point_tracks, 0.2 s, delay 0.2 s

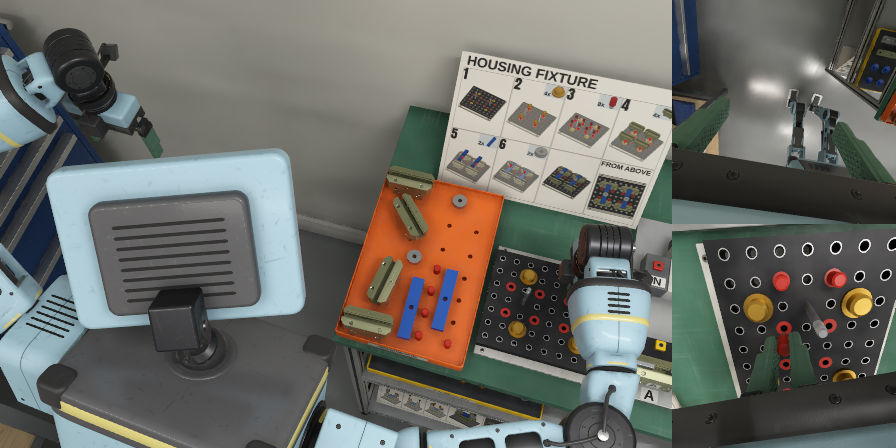R 450 130 1267, 8 45 89, -14 89 -44, 12. L -361 -141 1152, 8 45 89, 93 28 -22, 110. Base. Camera 1294, -8 -45 -89
0: (589.7, 266.6, 1.160)
1: (573.1, 283.9, 1.274)
2: (573.5, 299.9, 1.260)
10: (96.9, 97.8, 1.045)
11: (157.8, 150.2, 1.137)
12: (92.3, 131.4, 1.166)
base: (0.000, 0.000, 0.000)

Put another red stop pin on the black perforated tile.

0: (587.5, 269.9, 1.172)
1: (571.6, 289.3, 1.284)
2: (571.8, 299.4, 1.275)
10: (96.7, 97.8, 1.045)
11: (157.7, 150.2, 1.137)
12: (92.2, 131.4, 1.166)
